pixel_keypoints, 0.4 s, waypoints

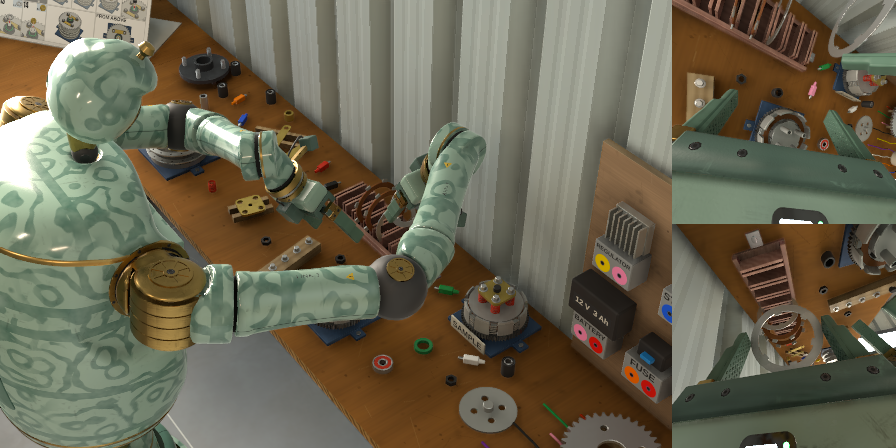R 136 -34 1879, -26 38 89, -83 37 -40, 90. L -2 6 1878, 58 56 59, 60 19 -78, 110. Base. Camera 1363, -4 -76 -65

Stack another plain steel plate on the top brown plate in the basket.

R550410486577484466525515468 L478378542538445547475471521 B500500500
